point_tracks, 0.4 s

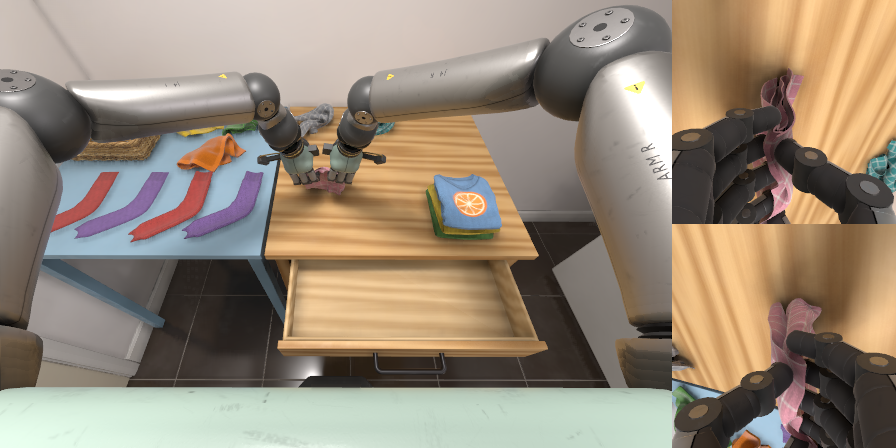R 8 -151 766, -15 18 97, -8 98 -20, 0, tips 0 -3 141, 23 11 146, 0 15 147, -23 10 147. L -77 -147 767, 16 19 97, -7 -98 20, 1, tips 0 3 141, 23 -11 147, 0 -16 148, -23 -10 147. Base. Head 0 54. Camera 1445, 0 -58 -82
0: (346.2, 150.3, 0.650)
1: (338.2, 165.8, 0.768)
2: (337.6, 172.5, 0.764)
3: (0.000, -0.003, 0.141)
4: (0.023, 0.011, 0.146)
5: (0.000, 0.015, 0.147)
6: (-0.023, 0.010, 0.147)
10: (294.6, 151.4, 0.650)
11: (307.3, 166.9, 0.769)
12: (307.6, 173.9, 0.765)
13: (0.000, 0.003, 0.141)
14: (0.023, -0.011, 0.147)
15: (0.000, -0.016, 0.148)
16: (-0.023, -0.010, 0.147)
base: (0.000, 0.000, 0.000)
head: (0.001, 0.950)

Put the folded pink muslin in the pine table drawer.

0: (346.4, 167.6, 0.639)
1: (338.1, 181.6, 0.757)
2: (337.6, 188.4, 0.753)
3: (0.000, 0.002, 0.139)
4: (0.023, 0.012, 0.146)
5: (0.000, 0.008, 0.145)
6: (-0.023, 0.009, 0.146)
10: (294.0, 168.7, 0.640)
11: (307.0, 182.7, 0.758)
12: (307.3, 189.5, 0.754)
13: (0.000, -0.003, 0.138)
15: (0.000, -0.009, 0.146)
16: (-0.023, -0.007, 0.146)
head: (0.003, 0.950)
